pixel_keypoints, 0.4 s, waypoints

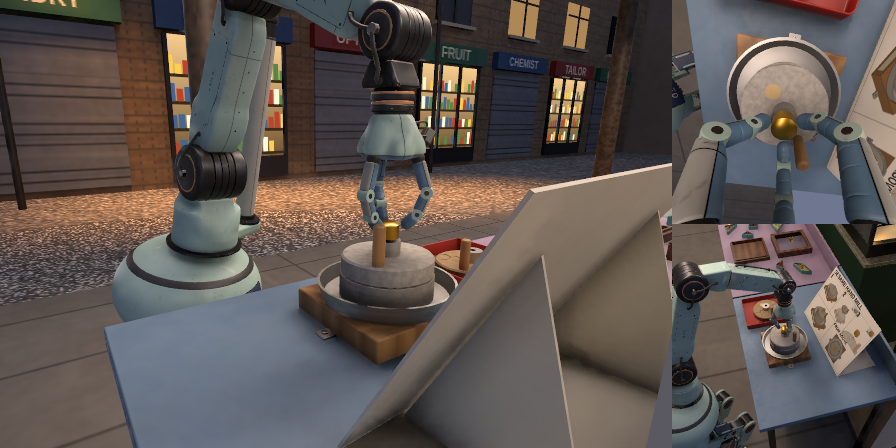R 78 -8 612, 0 97 25, 26 24 -94, 35, tips 0 -26 146, 22 13 147, -22 12 147. Base. Camera 1118, 1 -97 -24

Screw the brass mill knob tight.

R554367501535488474569493530t500500500i499500500m500500500 B500500500
